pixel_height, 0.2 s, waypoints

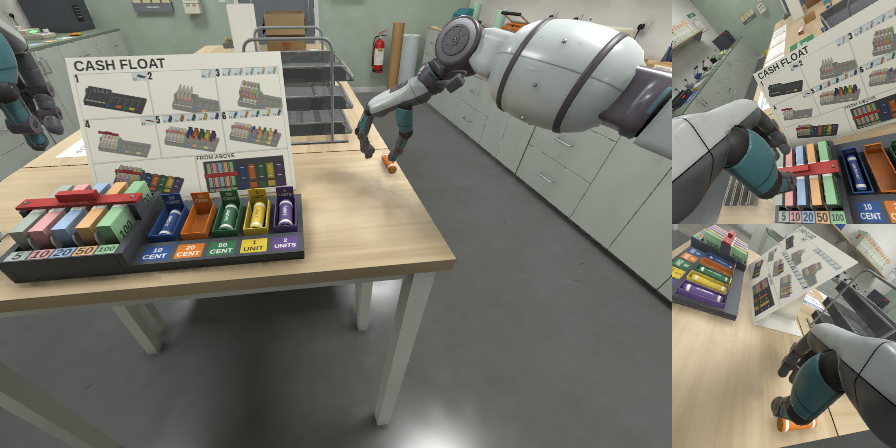R 106 298 646, -6 100 3, -95 -6 32, 34, tips 21 31 153, 30 85 154, 6 85 154. L -403 146 393, 0 100 0, 45 0 -89, 30, tips 21 -33 154, 30 -83 155, 6 -83 155. Base. Head -7 39. Camera 370, 0 62 78, 100 0 0

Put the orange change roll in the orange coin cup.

R388152059498468498500t500500500 L039128223500500500500t500501499m500500500 B500500500
